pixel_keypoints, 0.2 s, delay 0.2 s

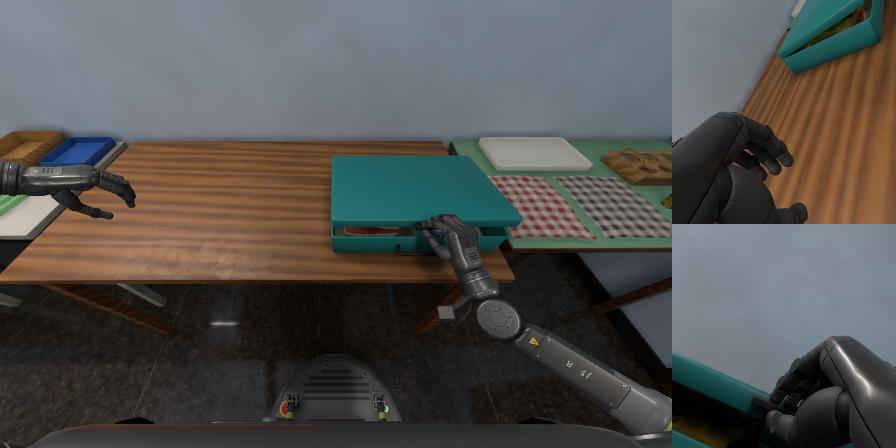R 226 13 551, -33 -37 87, 0 -92 -39, 6, tips 15 37 124, 21 56 125, 4 59 125, -13 63 121, -28 56 110. L -505 -37 518, 17 51 84, -79 58 -19, 36, tips 15 -21 124, 21 -72 125, 4 -72 125, -13 -73 122, -28 -74 110. Base. Head 0 48. Camera 587, 0 -62 -78

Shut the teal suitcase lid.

R626549542586517528588508533t504517494i500498499m500499499r500501501l501500500 L219420502270486500296464503t500500500i500500500m500501500r500500500l500500500 B500500500
